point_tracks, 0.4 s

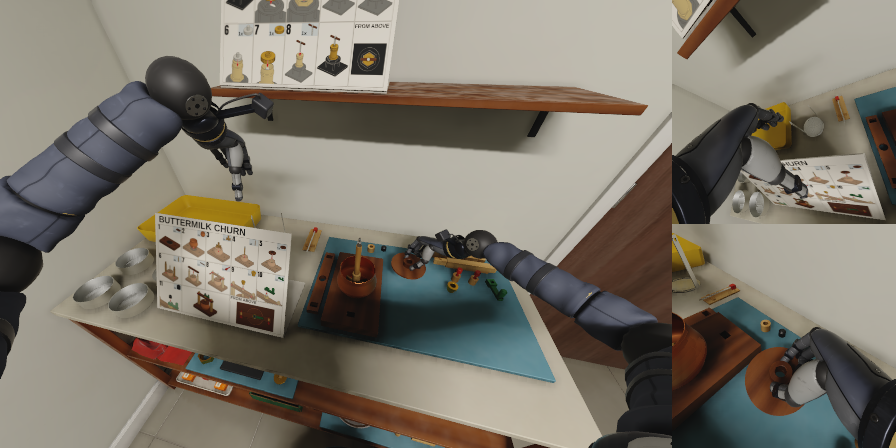R 244 124 739, -49 73 49, -15 -62 77, 18, tips 15 23 124, 15 69 125, 6 43 65, -9 40 58, -21 40 53. L -210 -95 506, 0 78 63, 15 62 -77, 96, tips 15 12 123, 21 -106 124, 4 -106 125, -13 -107 122, -28 -104 102. Base. Camera 649, 0 -78 -63
0: (434.4, 235.0, 0.681)
1: (411.2, 264.8, 0.725)
2: (406.6, 256.3, 0.754)
3: (0.015, 0.023, 0.124)
4: (0.015, 0.069, 0.125)
5: (0.006, 0.043, 0.065)
6: (-0.009, 0.040, 0.058)
7: (-0.021, 0.040, 0.053)
10: (225.8, 124.9, 0.431)
11: (237.4, 194.2, 0.462)
12: (246.0, 169.7, 0.551)
13: (0.015, 0.012, 0.123)
14: (0.021, -0.106, 0.124)
15: (0.004, -0.106, 0.125)
16: (-0.013, -0.107, 0.122)
17: (-0.028, -0.104, 0.102)
base: (0.000, 0.000, 0.000)

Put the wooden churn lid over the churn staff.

0: (442.9, 211.7, 0.626)
1: (416.2, 243.7, 0.676)
2: (413.1, 238.8, 0.693)
3: (0.017, 0.043, 0.119)
4: (0.018, 0.050, 0.120)
5: (0.006, 0.044, 0.063)
6: (-0.010, 0.041, 0.057)
7: (-0.021, 0.041, 0.052)
10: (225.7, 124.9, 0.431)
11: (237.3, 194.3, 0.461)
12: (245.9, 169.7, 0.551)
